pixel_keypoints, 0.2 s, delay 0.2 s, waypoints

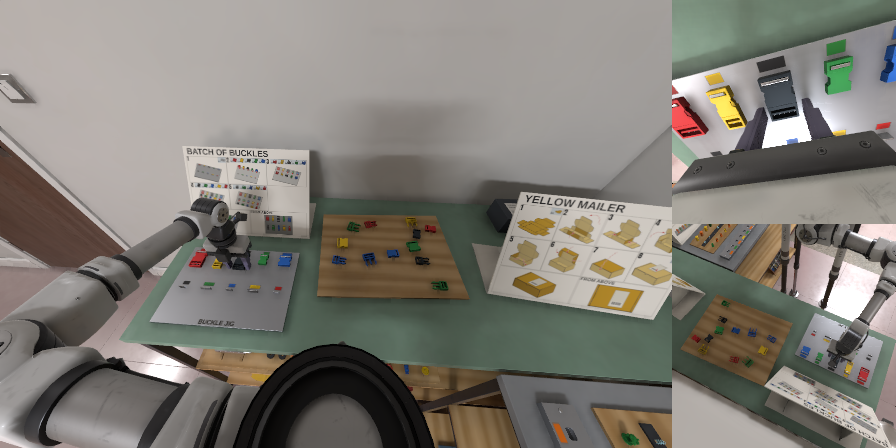R -305 128 702, -1 70 72, 100 5 -5, 49. Base. Camera 624, 0 -69 -73

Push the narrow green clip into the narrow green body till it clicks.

R388516475391553479413555478 B500500500
